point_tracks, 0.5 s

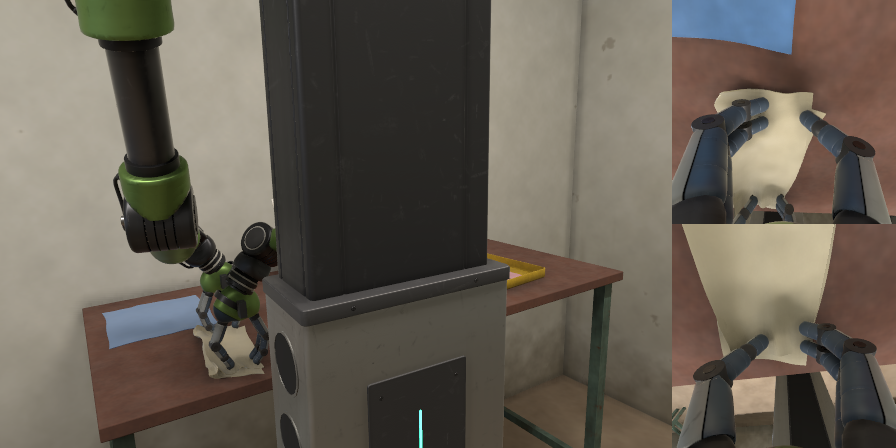R -188 270 992, 6 98 21, 89 -15 44, 34, tips 0 -26 146, 12 25 147, -12 25 147. L -264 238 1164, 4 98 21, 88 -13 45, 34, tips 0 26 145, 12 -25 147, -12 -25 146. Base. Camera 474, -4 -98 -20
0: (235.4, 300.8, 0.967)
1: (228.5, 360.6, 0.980)
2: (254.4, 353.4, 1.004)
3: (0.000, -0.026, 0.146)
4: (0.012, 0.025, 0.147)
5: (-0.012, 0.025, 0.147)
10: (218.8, 275.1, 1.138)
11: (234.3, 321.0, 1.176)
12: (211.9, 326.1, 1.152)
13: (0.000, 0.026, 0.145)
14: (0.012, -0.025, 0.147)
15: (-0.012, -0.025, 0.146)
base: (0.000, 0.000, 0.000)

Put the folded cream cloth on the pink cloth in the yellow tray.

0: (235.4, 302.1, 0.968)
1: (228.4, 361.9, 0.981)
2: (254.5, 354.6, 1.005)
10: (218.8, 276.8, 1.138)
11: (234.3, 322.6, 1.176)
12: (211.9, 327.7, 1.152)
14: (0.012, -0.026, 0.147)
